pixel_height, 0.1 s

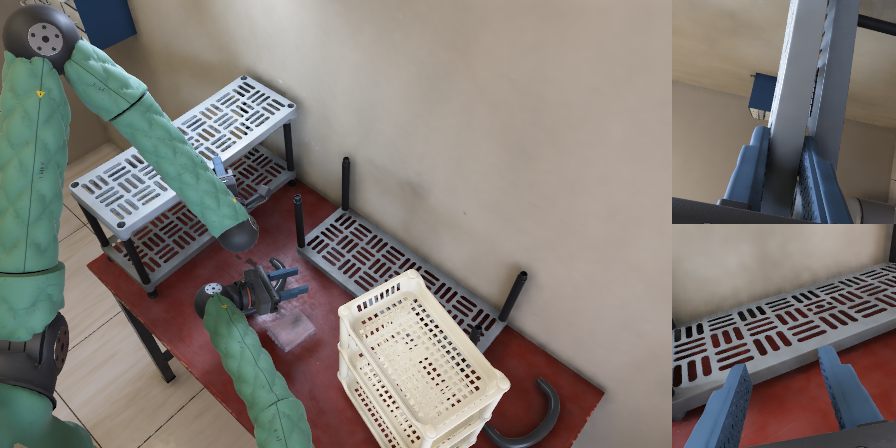R -89 1124 721, 87 23 43, 46 -9 -89, 50. L -276 938 920, -33 0 94, 0 100 0, 22. Camera 1234, 0 78 62, 100 0 0

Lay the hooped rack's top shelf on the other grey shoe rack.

R297280110 L218166296495500495478
